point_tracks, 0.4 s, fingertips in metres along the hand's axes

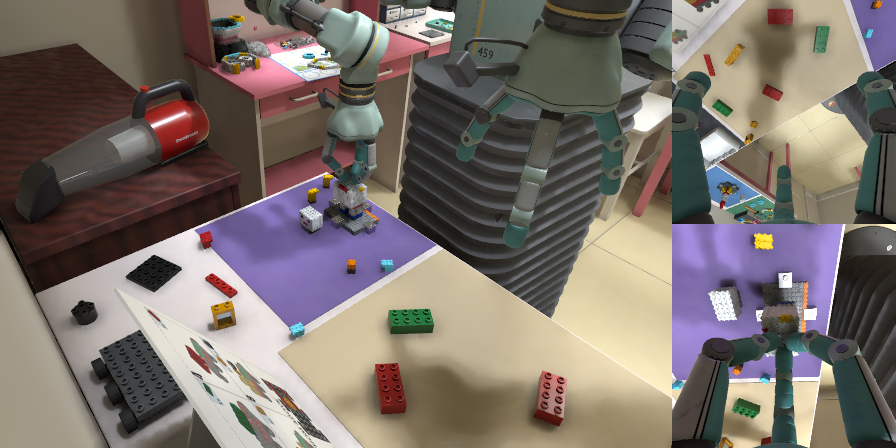R 30 -89 898, -2 79 61, 99 -7 13, 6, tips 0 -13 144, 9 5 144, -8 5 144. L 188 -38 477, -2 79 61, -57 -51 64, 142, tips 0 82 147, 71 -41 147, -71 -41 147. Base. Camera 577, 2 -79 -61
0: (354.7, 113.7, 0.825)
1: (344.4, 175.0, 0.896)
2: (358.5, 174.2, 0.899)
3 thumb: (0.000, -0.013, 0.144)
4 index: (0.009, 0.005, 0.144)
5 middle: (-0.008, 0.005, 0.144)
10: (567.1, 61.2, 0.404)
11: (466.4, 149.1, 0.529)
12: (605.6, 227.0, 0.425)
13 thumb: (0.000, 0.082, 0.147)
14 index: (0.071, -0.041, 0.147)
15 middle: (-0.071, -0.041, 0.147)
base: (0.000, 0.000, 0.000)

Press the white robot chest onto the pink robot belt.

0: (354.3, 118.0, 0.830)
1: (345.8, 178.4, 0.902)
2: (356.5, 177.8, 0.904)
3 thumb: (0.000, -0.010, 0.144)
4 index: (0.007, 0.004, 0.143)
5 middle: (-0.007, 0.004, 0.142)
10: (567.2, 61.3, 0.404)
11: (466.4, 149.3, 0.529)
12: (605.8, 227.1, 0.425)
